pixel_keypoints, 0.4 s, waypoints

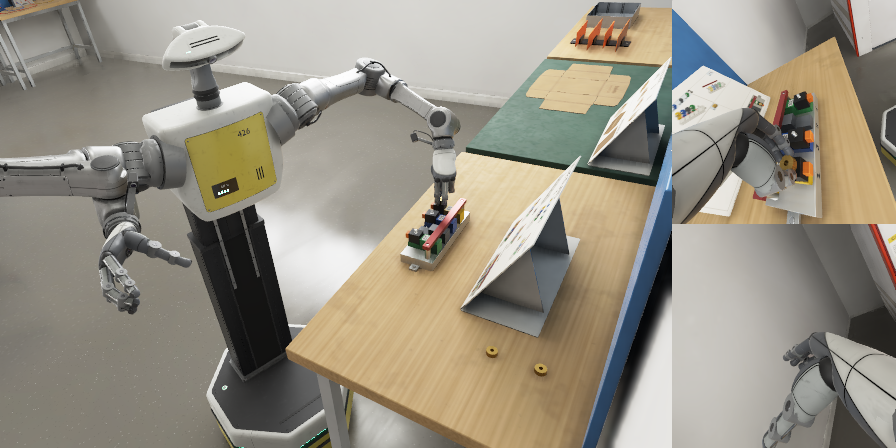R -293 86 820, 87 43 -24, -43 41 -80, 104, tips 9 -10 133, 25 112 135, 7 113 135, -11 113 131. L 320 -80 1516, 12 82 56, 7 -57 82, 17, tips 16 -33 134, 26 -66 135, 7 -67 135, -11 -47 60. Base. Camera 935, -11 -81 -57

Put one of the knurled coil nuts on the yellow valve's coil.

R270529500349550500296605500 L602408498603457495602463504t498490497i499505499m500504499r500501500 B500500500
